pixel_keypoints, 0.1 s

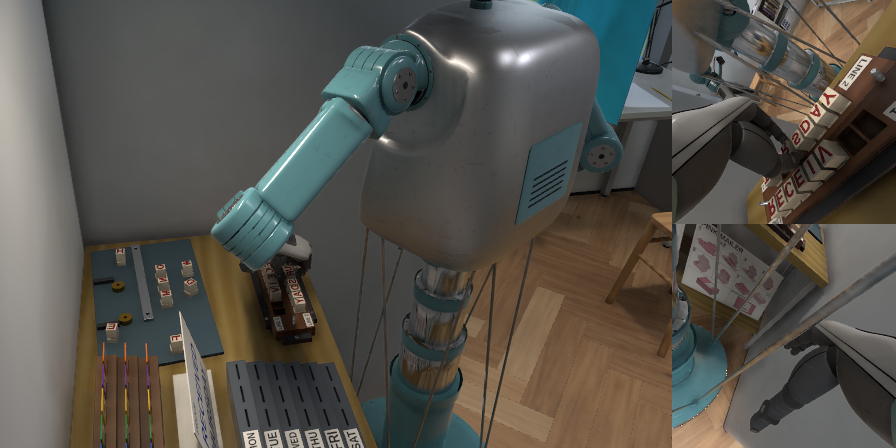R 220 49 1598, 8 85 52, -99 2 12, 96, tips 15 -12 123, 21 106 124, 4 106 125. L -97 108 1368, -13 64 75, -96 10 -25, 6, tips 15 -33 124, 15 -62 125, 7 -45 62. Base. Camera 869, 7 -85 -53

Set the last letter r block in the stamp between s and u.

L458524501448577502458575501t501486495i502514495m500500500 B500500500
